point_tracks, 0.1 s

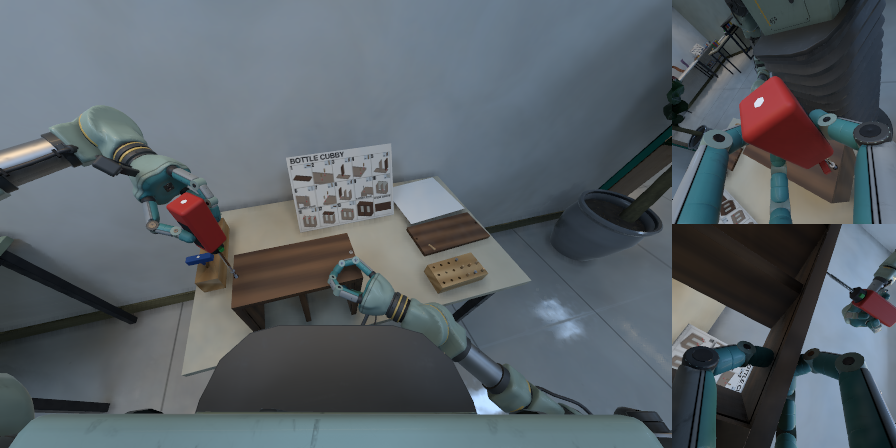R -10 118 540, -87 -38 32, 1 -66 -75, 10, tips 0 -19 133, 5 8 131, -7 8 130. L -228 -6 397, 76 65 -2, -58 66 -49, 33, tips 0 38 147, 12 -15 143, -10 -13 142. Base. Head 0 49. Camera 729, 0 -66 -75
0: (377.2, 295.9, 0.501)
1: (331.0, 274.7, 0.551)
2: (330.9, 268.7, 0.529)
3: (0.000, -0.019, 0.133)
4: (0.005, 0.008, 0.131)
5: (-0.007, 0.008, 0.130)
10: (155.9, 175.9, 0.399)
11: (193.1, 229.8, 0.384)
12: (218.5, 210.5, 0.410)
13: (0.000, 0.038, 0.147)
14: (0.012, -0.015, 0.143)
15: (-0.010, -0.013, 0.142)
base: (0.000, 0.000, 0.000)
head: (0.001, 0.851)

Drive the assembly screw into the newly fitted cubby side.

0: (377.1, 295.9, 0.501)
1: (331.0, 275.0, 0.552)
2: (330.9, 268.5, 0.528)
3: (-0.001, 0.006, 0.110)
4: (-0.009, -0.016, 0.111)
5: (0.015, -0.009, 0.104)
10: (158.1, 177.9, 0.404)
11: (198.4, 228.9, 0.393)
12: (216.3, 215.3, 0.411)
13: (0.000, -0.009, 0.121)
14: (0.000, 0.017, 0.126)
15: (-0.007, 0.017, 0.131)
base: (0.000, 0.000, -0.001)
